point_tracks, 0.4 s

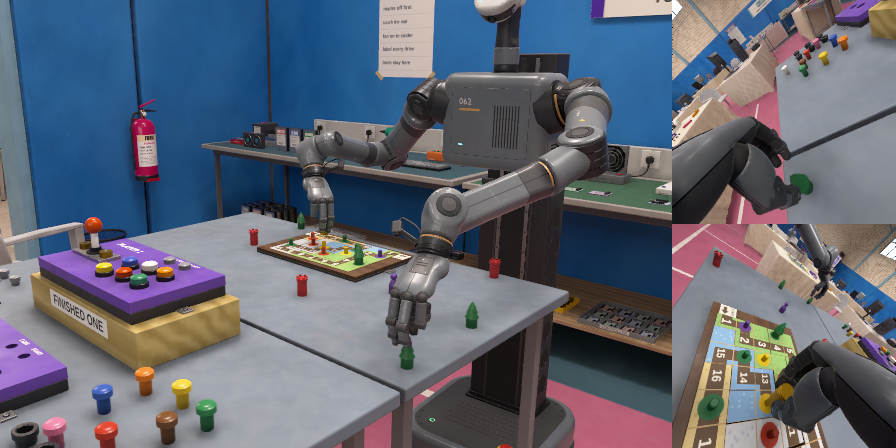R -32 6 1728, 0 97 24, 22 23 -95, 14, tips 17 32 123, 25 63 124, 6 62 124, -14 42 57. L 121 184 1070, -2 97 24, 49 -19 85, 35, tips 17 -21 124, 26 -72 125, 6 -72 125, -13 -40 67. Base. Camera 511, 0 -97 -25
0: (323.1, 182.0, 1.700)
1: (322.0, 223.7, 1.744)
2: (324.5, 226.5, 1.712)
3: (0.017, 0.032, 0.123)
4: (0.025, 0.063, 0.124)
5: (0.006, 0.062, 0.124)
6: (-0.014, 0.042, 0.057)
10: (409.7, 263.8, 1.042)
11: (412.5, 325.8, 1.094)
12: (399.8, 336.8, 1.047)
13: (0.017, -0.021, 0.124)
14: (0.026, -0.072, 0.125)
15: (0.006, -0.072, 0.125)
16: (-0.013, -0.040, 0.067)
base: (0.000, 0.000, 0.000)

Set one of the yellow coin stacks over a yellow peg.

0: (323.2, 187.8, 1.703)
1: (322.3, 230.1, 1.738)
2: (323.8, 231.7, 1.719)
3: (0.018, 0.042, 0.120)
4: (0.025, 0.058, 0.122)
5: (0.006, 0.056, 0.122)
6: (-0.013, 0.042, 0.057)
10: (409.6, 263.7, 1.042)
11: (412.4, 325.8, 1.094)
12: (399.7, 336.7, 1.047)
15: (0.006, -0.073, 0.125)
16: (-0.013, -0.040, 0.066)
